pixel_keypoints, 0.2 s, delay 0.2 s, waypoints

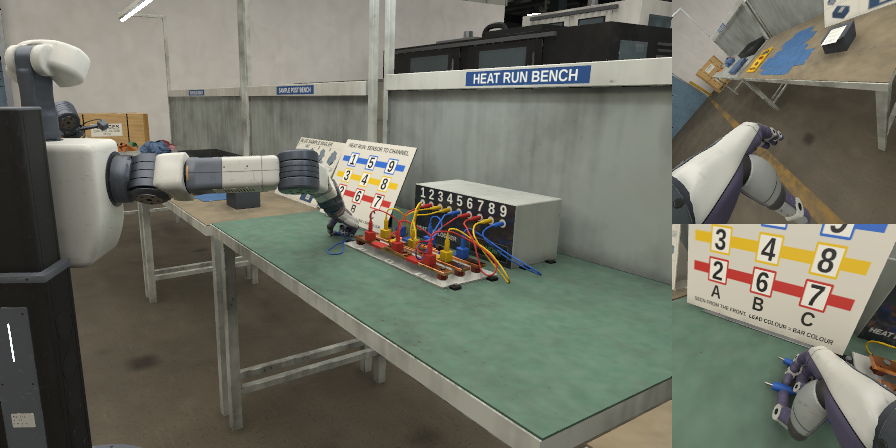R 5 40 1699, -26 77 58, 84 -13 54, 0, tips 18 35 106, 19 57 107, 6 43 69, -10 40 62, -21 39 56. L -797 -157 1715, 0 97 23, 3 23 -97, 96, tips 15 12 123, 21 -106 124, 4 -106 125, -13 -107 122, -28 -104 102. Base. Camera 1252, 0 -97 -23

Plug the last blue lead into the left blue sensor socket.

R514463493502507495505506492t500503499i500497499m500500497r500500497l500500498 L253372500 B500500500
